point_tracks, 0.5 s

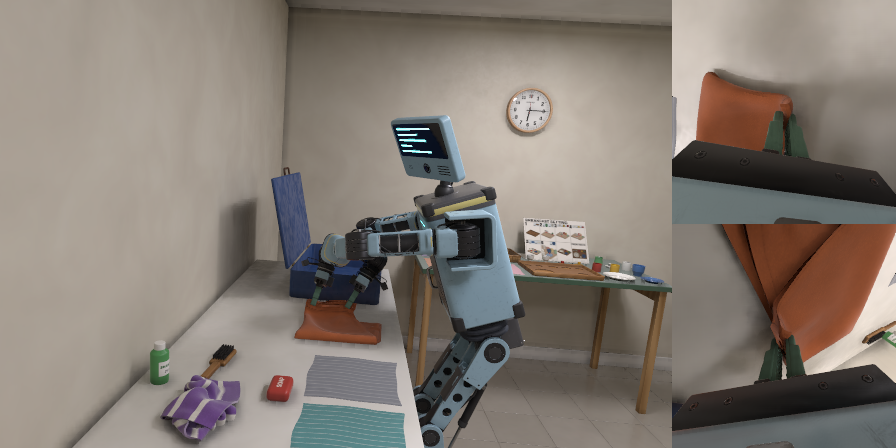R 48 314 1836, -52 84 -15, -5 -20 -98, 7. L -85 303 1840, -32 93 -19, 4 21 98, 5. Base. Camera 662, 6 -99 -16
0: (363.4, 277.6, 1.854)
1: (347.6, 304.5, 1.850)
2: (347.4, 304.2, 1.823)
10: (323.2, 272.0, 1.863)
11: (313.3, 301.6, 1.853)
12: (312.7, 301.2, 1.828)
base: (0.000, 0.000, 0.000)

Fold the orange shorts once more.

0: (363.3, 281.9, 1.906)
1: (347.9, 308.1, 1.893)
2: (347.8, 307.5, 1.869)
10: (324.1, 276.6, 1.912)
11: (314.0, 305.4, 1.893)
12: (313.6, 304.9, 1.874)
